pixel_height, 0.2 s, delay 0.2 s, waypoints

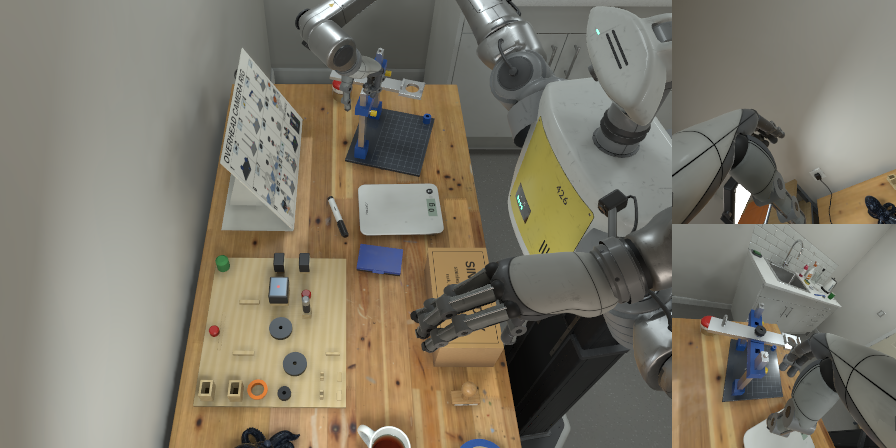R 53 940 1072, -4 100 -2, 74 4 67, 64, tips 12 10 134, 25 91 136, 7 89 135, -11 43 71. L 144 570 280, -48 87 -11, 86 49 15, 104, tips 9 10 133, 25 -112 135, 6 -113 135, -11 -113 131. Base. Camera 1229, 0 81 59, 100 0 0

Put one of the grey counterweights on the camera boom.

R343148258500462500496t501503500i500498500m500500500r499500500 L468324659500500499500 B500500500
